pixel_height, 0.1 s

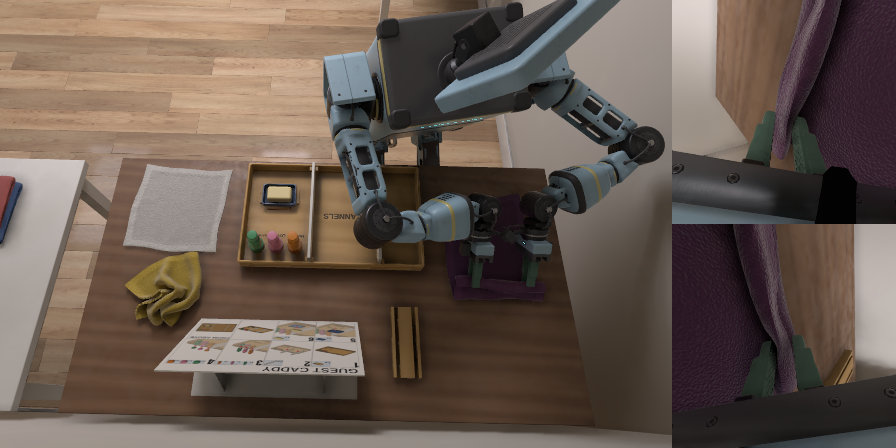R 392 1128 313, -2 62 -78, 0 -78 -62, 20. L 540 1120 314, 0 62 -79, 2 79 62, 20. Base. Camera 1157, 1 92 39, 100 -1 0

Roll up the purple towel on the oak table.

R473277034 L528277040500500500500 B500500500
